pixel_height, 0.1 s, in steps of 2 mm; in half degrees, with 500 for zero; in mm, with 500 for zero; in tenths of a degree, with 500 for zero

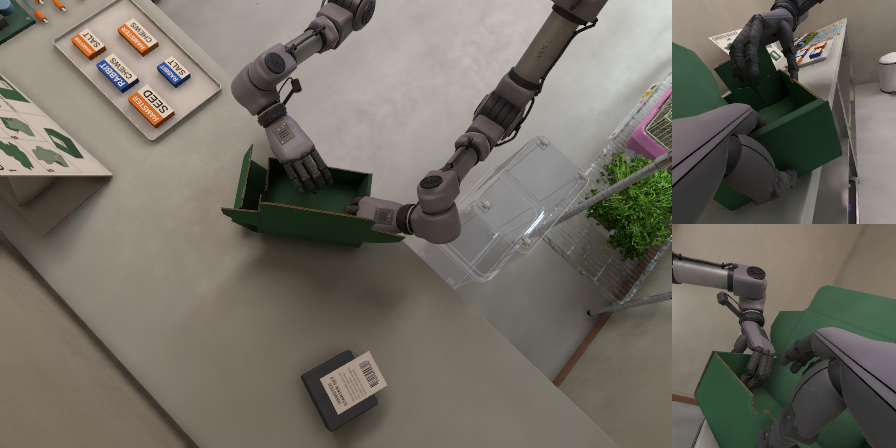R 89 1013 439, 46 80 -38, 37 -56 -74, 80, tips 15 0 125, 25 95 126, 5 95 125, -15 96 122, -38 94 107. L 207 1089 379, -14 96 25, 98 17 -12, 10, tips 16 -37 122, 22 -62 126, 5 -63 124, -12 -63 121, -32 -64 109. Base. Camera 1961, 13 95 30, 99 -13 0

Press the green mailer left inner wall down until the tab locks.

R315169474500500500498t499502500i500500500m500500500r500500500l500500500 L362209426506500497490t503473487i498520493m500506497r500503499l500501500 B500500500
